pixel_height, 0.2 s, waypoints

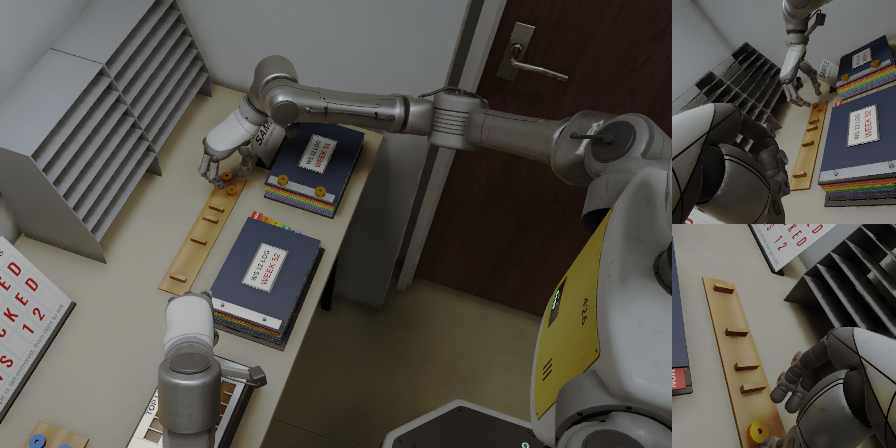R -131 1068 847, 0 100 0, -89 0 -45, 31, tips 15 27 134, 26 74 135, 7 74 135, -11 44 71. L -135 968 459, -5 96 26, 20 27 -94, 0, tips 25 -68 94, 24 -58 110, 6 -43 69, -11 -41 63. Base. Camera 1128, 6 82 57, 100 -8 0

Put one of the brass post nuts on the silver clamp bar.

R229175060500500500499t500500500r500500500 L202329161500500500500t499501508i499508465m500500500r500500500 B500500500
